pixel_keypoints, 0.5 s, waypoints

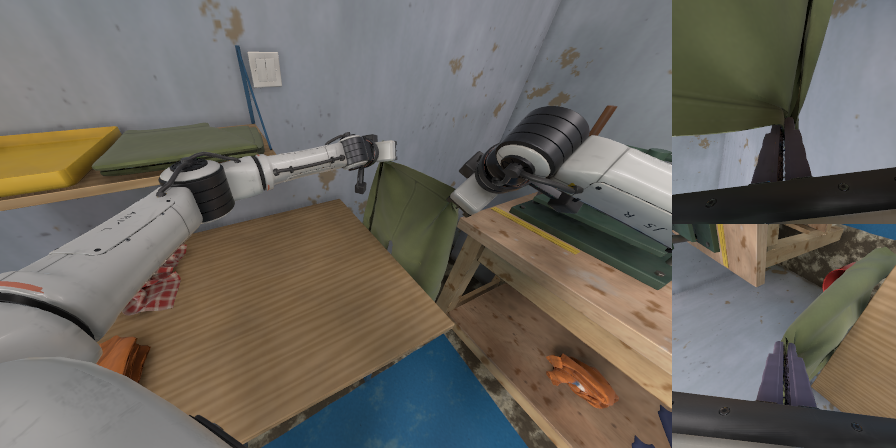R 280 -55 502, 21 13 97, -73 68 7, 3. L 157 -220 705, 47 -26 84, -88 -3 48, 4. Base. Head 26 37. Camera 1383, 0 -80 -61

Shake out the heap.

R631484614615497589610504587 L533431577541427569550426563 B500500500
